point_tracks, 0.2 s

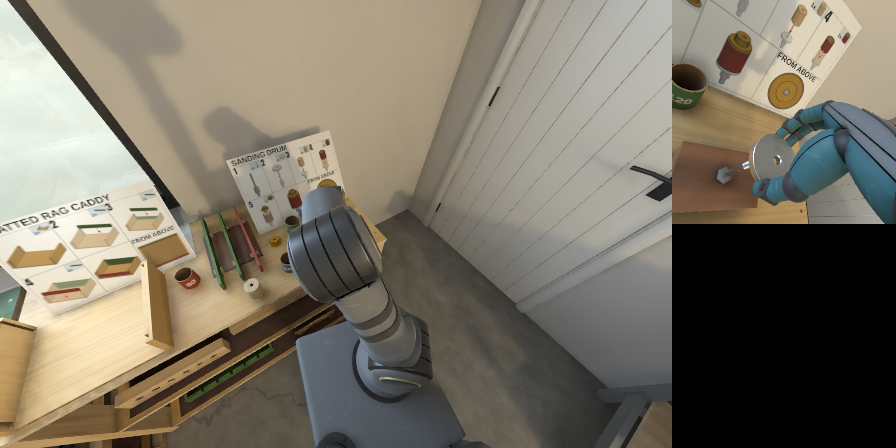R -27 -23 762, 0 64 77, 0 -77 64, 49, tips 13 8 104, 20 69 105, 5 70 105. Base. Camera 726, 0 -64 -77
0: (326.2, 189.5, 0.670)
1: (326.9, 224.0, 0.740)
2: (327.4, 208.7, 0.784)
3: (0.013, 0.008, 0.104)
4: (0.020, 0.069, 0.105)
5: (0.005, 0.070, 0.105)
base: (0.000, 0.000, 0.000)

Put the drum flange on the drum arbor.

0: (322.0, 192.1, 0.672)
1: (323.2, 224.4, 0.747)
2: (323.7, 212.4, 0.782)
3: (0.014, 0.021, 0.103)
4: (0.019, 0.063, 0.105)
5: (0.005, 0.063, 0.104)
